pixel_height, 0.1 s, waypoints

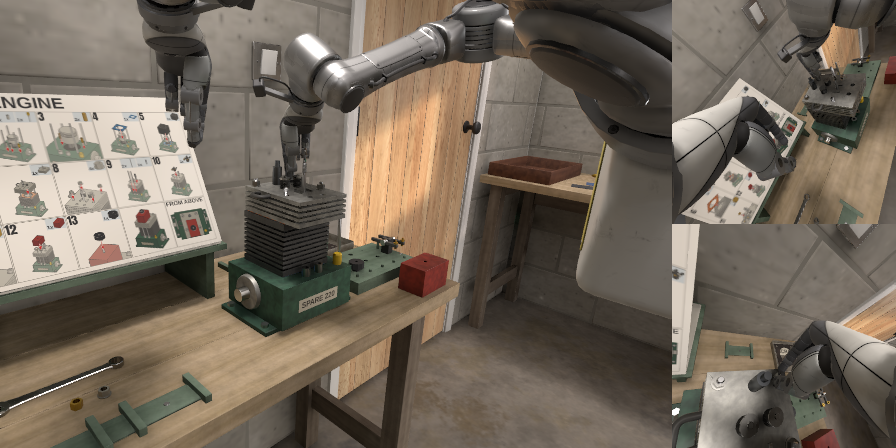R -81 167 872, 0 100 0, -21 0 98, 0, tips 17 39 134, 18 63 135, 7 47 71, -11 45 63. L -187 70 609, 1 100 0, 20 0 -98, 11, tips 15 -31 134, 16 -70 136, 7 -47 80, -11 -44 71. Base. Camera 422, 2 29 96, 100 -6 0

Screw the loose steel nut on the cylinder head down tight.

R290172255500469500500t500499500i500501500m500500499r500500499 L195133352500500500501t500500500i500499500m500500500r500500500 B500499500
